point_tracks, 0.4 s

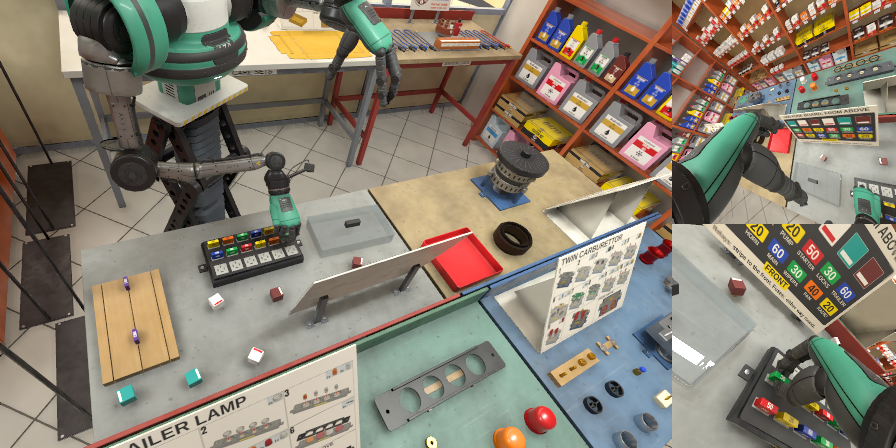R -142 35 1035, -22 68 70, 48 70 -52, 3, tips 15 35 124, 25 53 125, 9 53 126, -10 43 56, -22 41 51. L 40 -256 664, -19 65 74, -86 -48 20, 96, tips 15 12 123, 21 -106 124, 4 -106 125, -13 -107 122, -28 -104 102. Base. Camera 871, 19 -65 -74
0: (291.5, 205.6, 0.950)
1: (284.3, 232.2, 1.041)
2: (287.6, 237.8, 1.029)
3: (0.015, 0.035, 0.124)
4: (0.025, 0.053, 0.125)
5: (0.009, 0.053, 0.126)
6: (-0.010, 0.043, 0.056)
7: (-0.022, 0.041, 0.051)
10: (373.8, 16.3, 0.576)
11: (329.9, 73.4, 0.676)
12: (384.0, 98.2, 0.653)
13: (0.015, 0.012, 0.123)
14: (0.021, -0.106, 0.124)
15: (0.004, -0.106, 0.125)
16: (-0.013, -0.107, 0.122)
17: (-0.028, -0.104, 0.102)
base: (0.000, 0.000, 0.000)

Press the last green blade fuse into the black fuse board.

0: (290.9, 209.5, 0.963)
1: (284.0, 235.7, 1.053)
2: (286.8, 240.6, 1.042)
3: (0.019, 0.070, 0.107)
4: (0.020, 0.037, 0.117)
5: (0.004, 0.036, 0.116)
6: (-0.011, 0.042, 0.056)
7: (-0.021, 0.040, 0.052)
10: (374.0, 16.5, 0.576)
11: (330.1, 73.6, 0.676)
12: (384.1, 98.5, 0.653)
